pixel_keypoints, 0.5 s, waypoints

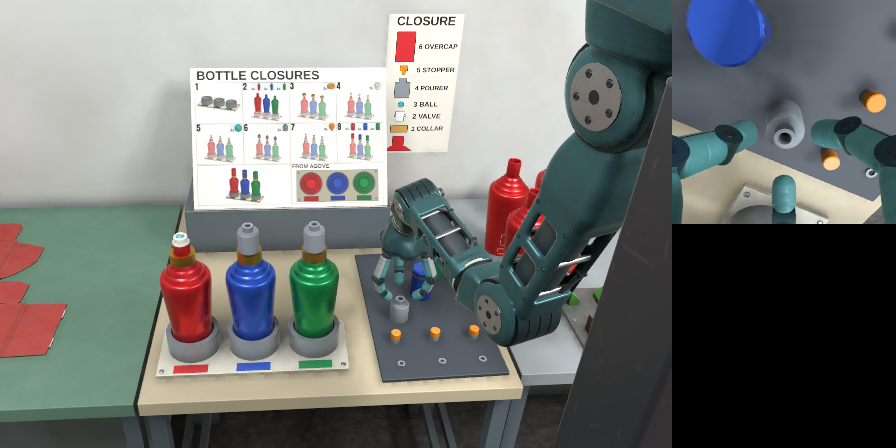R 124 122 1220, -2 84 54, 5 54 -84, 45, tips 0 -31 153, 27 15 153, -27 15 152. Base. Camera 839, 2 -84 -54

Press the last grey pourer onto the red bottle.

R567541517560604512564630521t500507500i493496500m505497500 B500500500
